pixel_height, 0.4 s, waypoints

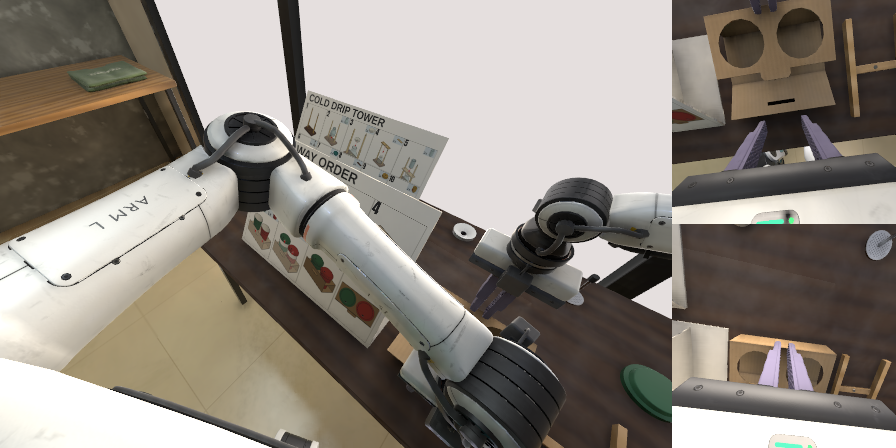R 282 470 225, 0 100 1, 75 0 -66, 13. L 155 485 77, 11 99 13, 75 0 -66, 64. Base. Camera 538, 0 73 69, 100 0 0

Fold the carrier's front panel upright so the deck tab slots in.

R480309061499500500501 L436394042496501504500 B500500500
